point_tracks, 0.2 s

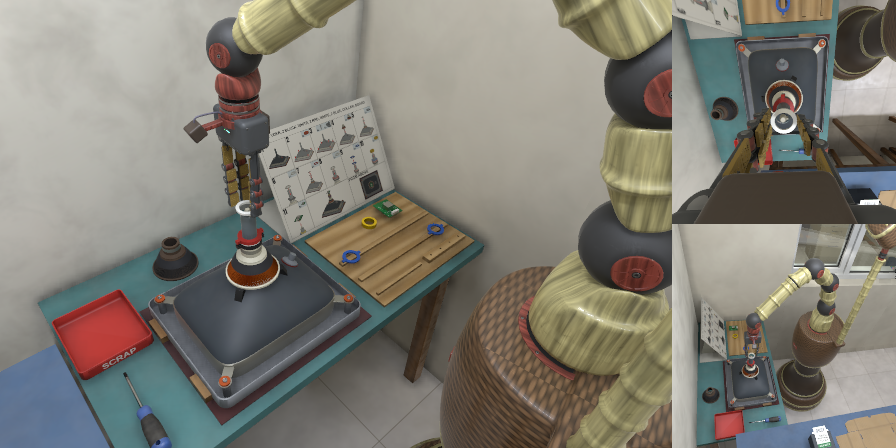R -164 -45 853, -6 77 63, 67 50 -55, 41. Base. Camera 834, 5 -77 -63
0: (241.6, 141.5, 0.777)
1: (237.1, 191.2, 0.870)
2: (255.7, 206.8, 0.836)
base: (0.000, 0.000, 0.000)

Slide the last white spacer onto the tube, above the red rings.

0: (242.2, 151.3, 0.790)
1: (239.1, 200.3, 0.881)
2: (254.7, 213.7, 0.852)
